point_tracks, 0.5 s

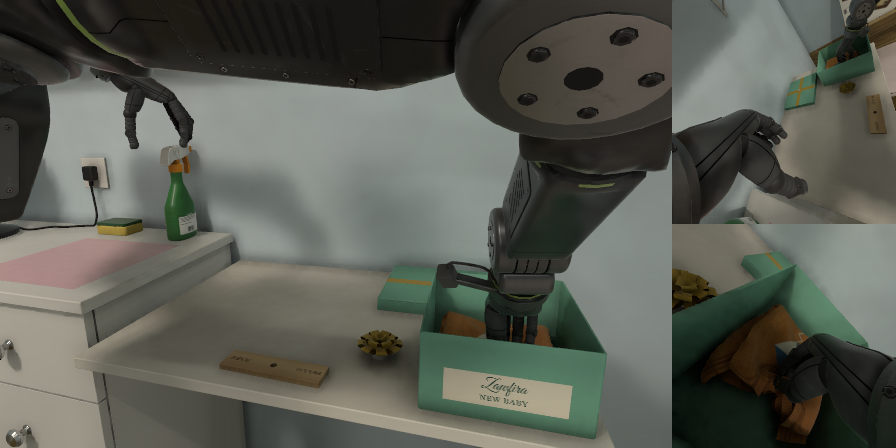R 209 176 540, 0 99 15, 30 -14 94, 0, tips 14 37 102, 17 49 105, 3 50 105, -10 45 103, -23 47 92. L -282 -132 663, 2 97 23, -92 11 -37, 59, tips 12 -3 105, 18 -75 106, 3 -75 105, -11 -76 103, -23 -77 91. Base. Camera 326, -2 -97 -22
0: (501.6, 268.4, 0.523)
1: (496.5, 361.8, 0.531)
2: (495.5, 354.9, 0.550)
3: (0.014, 0.037, 0.102)
4: (0.017, 0.049, 0.105)
5: (0.003, 0.050, 0.105)
6: (-0.010, 0.045, 0.103)
7: (-0.023, 0.047, 0.092)
10: (149.0, 60.2, 0.636)
11: (130.8, 141.0, 0.648)
12: (184.4, 139.4, 0.677)
13: (0.012, -0.003, 0.105)
14: (0.018, -0.075, 0.106)
15: (0.003, -0.075, 0.105)
16: (-0.011, -0.076, 0.103)
17: (-0.023, -0.077, 0.091)
base: (0.000, 0.000, 0.000)

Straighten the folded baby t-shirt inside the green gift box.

0: (503.3, 252.8, 0.515)
1: (497.6, 346.6, 0.527)
2: (496.6, 339.6, 0.546)
3: (0.014, 0.046, 0.098)
4: (0.017, 0.039, 0.102)
5: (0.003, 0.046, 0.103)
6: (-0.010, 0.045, 0.102)
7: (-0.023, 0.046, 0.092)
10: (148.8, 60.1, 0.635)
11: (130.5, 140.9, 0.648)
12: (184.4, 139.3, 0.677)
16: (-0.011, -0.075, 0.103)
17: (-0.023, -0.078, 0.091)
